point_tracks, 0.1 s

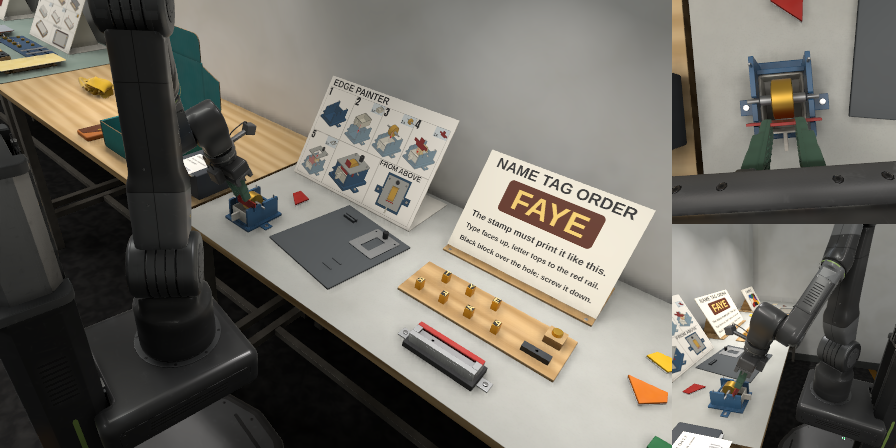R -231 -75 1188, 18 62 77, 75 42 -52, 23. Camera 714, 7 -82 -57
0: (222.5, 156.8, 1.096)
1: (234.6, 188.9, 1.199)
2: (246.0, 195.7, 1.177)

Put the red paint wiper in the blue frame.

0: (222.4, 159.2, 1.099)
1: (237.5, 192.7, 1.196)
2: (242.8, 195.9, 1.186)
